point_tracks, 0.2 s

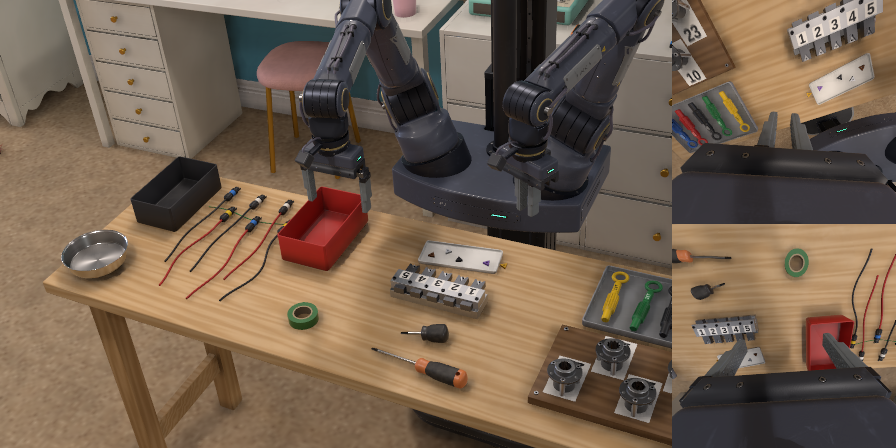R 5 -48 1804, 11 80 59, -88 -20 44, 110. L 366 -34 1763, 12 80 59, -58 -42 69, 19. Camera 1248, -11 -80 -59
0: (330.9, 146.3, 1.734)
1: (367.4, 204.8, 1.776)
2: (309.1, 192.2, 1.833)
10: (526.9, 152.0, 1.692)
11: (519.3, 201.0, 1.776)
12: (534.0, 209.3, 1.749)

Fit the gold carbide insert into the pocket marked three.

0: (331.1, 146.3, 1.734)
1: (367.5, 204.9, 1.776)
2: (309.2, 192.3, 1.833)
10: (518.8, 163.7, 1.737)
11: (512.3, 210.3, 1.822)
12: (524.4, 219.7, 1.794)
